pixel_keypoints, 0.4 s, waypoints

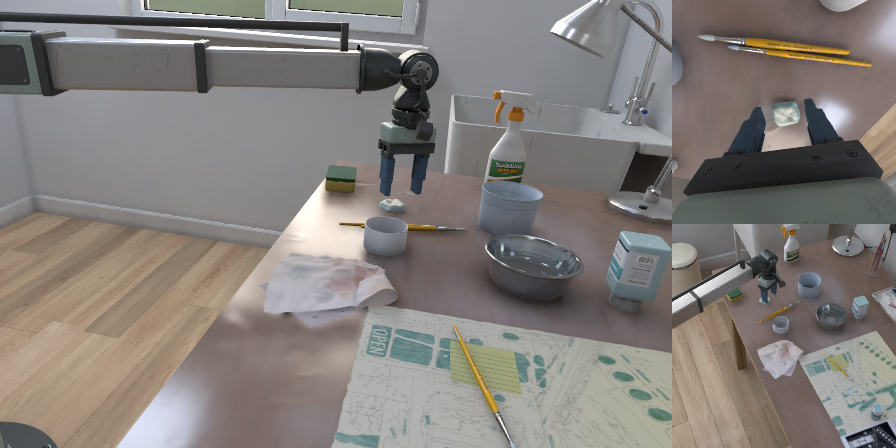R 126 -71 961, -7 91 40, -94 7 -33, 56. Camera 365, 7 -91 -40

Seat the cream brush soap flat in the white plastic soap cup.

R573354500583444500548447500
